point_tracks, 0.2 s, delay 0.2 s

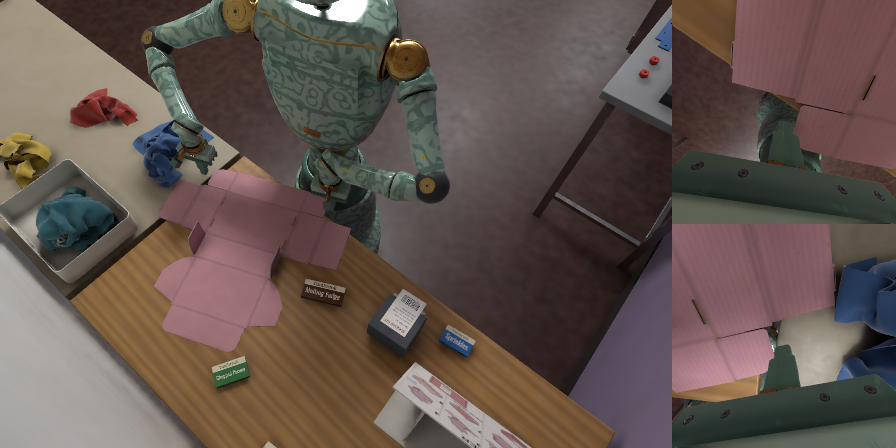R -433 -177 1609, 0 50 86, -95 -27 16, 0. L -15 -56 1539, 1 51 86, -95 -27 17, 0. Base. Camera 1334, 0 -50 -86
0: (194.1, 145.9, 1.505)
1: (206.0, 170.0, 1.607)
2: (200.5, 168.5, 1.611)
10: (329.7, 183.0, 1.435)
11: (327.2, 204.3, 1.540)
12: (333.2, 206.0, 1.537)
base: (0.000, 0.000, 0.000)

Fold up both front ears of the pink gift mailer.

0: (196.7, 150.7, 1.525)
1: (208.3, 174.3, 1.627)
2: (202.9, 172.8, 1.631)
10: (329.1, 187.2, 1.456)
11: (326.4, 207.8, 1.561)
12: (332.7, 209.6, 1.557)
